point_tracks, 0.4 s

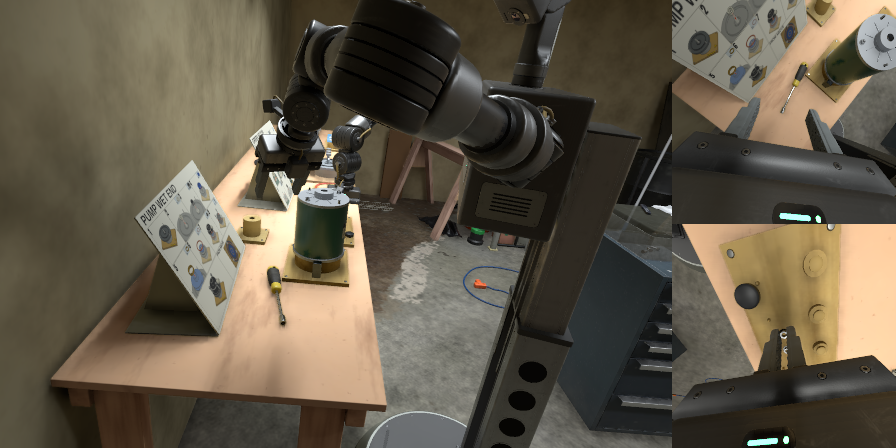R 14 -11 1421, -10 92 39, -99 -9 -6, 9. L -111 -68 790, -33 60 73, 87 -10 47, 65. Base. Camera 575, 10 -92 -39
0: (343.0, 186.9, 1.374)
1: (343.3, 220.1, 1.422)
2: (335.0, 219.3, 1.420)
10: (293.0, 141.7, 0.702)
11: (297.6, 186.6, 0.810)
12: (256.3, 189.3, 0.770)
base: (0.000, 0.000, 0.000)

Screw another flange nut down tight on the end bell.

0: (344.8, 167.2, 1.300)
1: (344.7, 202.6, 1.349)
2: (336.9, 202.4, 1.343)
10: (293.1, 141.8, 0.702)
11: (297.7, 186.6, 0.810)
12: (256.4, 189.4, 0.770)
